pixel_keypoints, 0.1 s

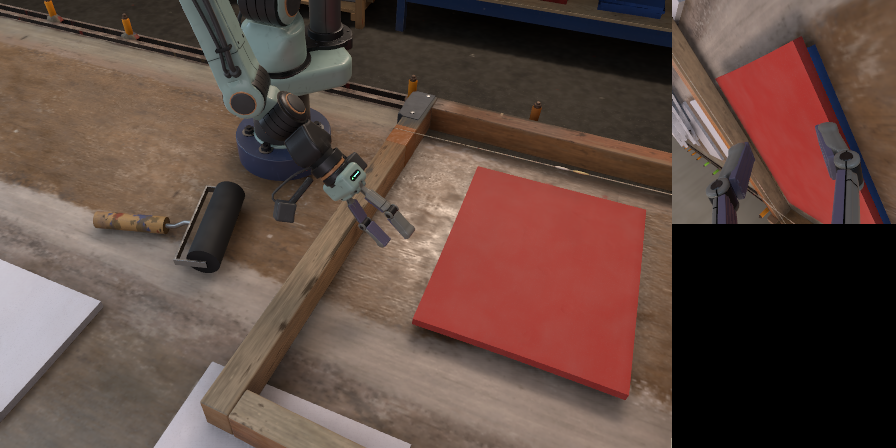R 71 10 725, 68 71 18, -47 23 85, 44. Camera 1424, -2 -70 -72

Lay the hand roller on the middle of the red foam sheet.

R447405463515518475491520480
